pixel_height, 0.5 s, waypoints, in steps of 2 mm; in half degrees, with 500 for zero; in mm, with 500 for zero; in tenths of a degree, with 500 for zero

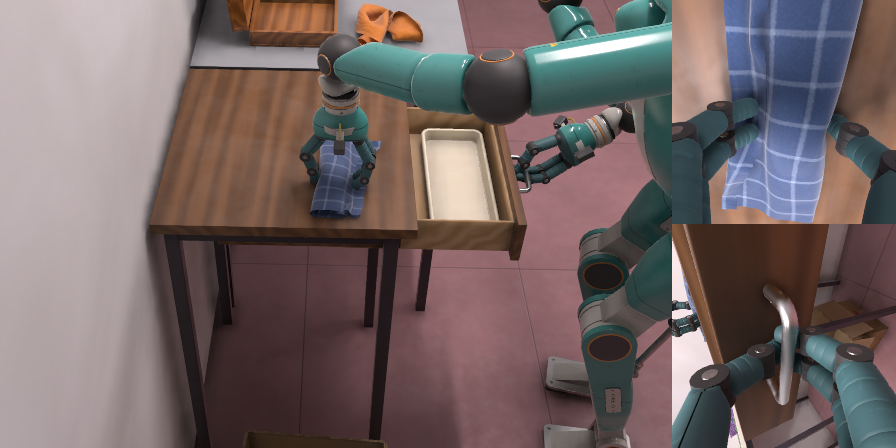R 368 1003 1239, -88 44 -20, 43 90 10, 0, tips 0 -3 143, 12 1 144, -12 2 145. L 23 916 1110, 1 100 0, -100 1 8, 54, tips 0 43 146, 12 -28 146, -12 -28 146. Base. Camera 1693, 1 68 73, 100 -2 0

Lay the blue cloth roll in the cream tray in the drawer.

R521171345499500499500t500519487i500486492m500483491 L344178387500500499492t500499499i500508501m500507500
